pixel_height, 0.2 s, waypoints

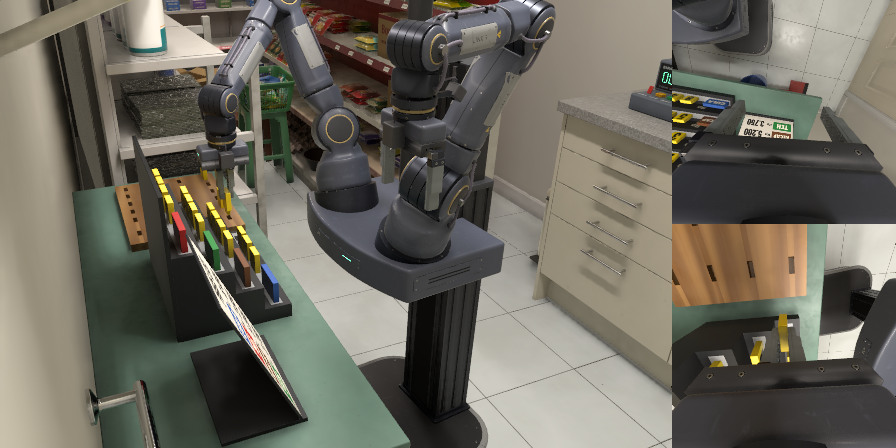R -260 595 1351, 0 100 1, 92 0 40, 11. L 117 393 912, 0 100 0, 49 0 -87, 110. Base. Camera 724, 0 45 89, 100 0 0

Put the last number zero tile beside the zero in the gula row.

R234211101499501500489 L408187331 B500500500
